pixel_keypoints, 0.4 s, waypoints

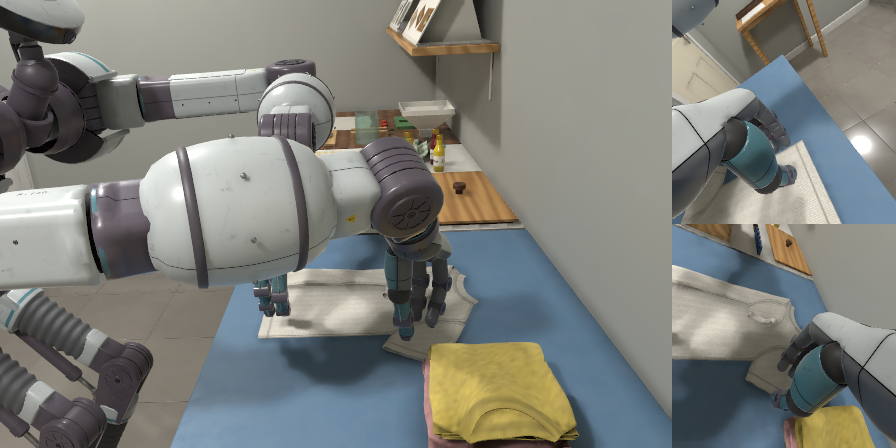R 109 131 777, 1 94 34, 53 -30 79, 29, tips 21 33 153, 30 82 155, 6 82 155. L -93 113 876, 4 92 39, 3 -40 92, 30, tips 21 -33 153, 30 -83 155, 6 -84 154. Base. Camera 479, -5 -93 -37

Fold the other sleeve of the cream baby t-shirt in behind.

R583536514572666511588641515t500500501i500500500m500500500 L430517494440607496435636491t500501500i500500500m500500500
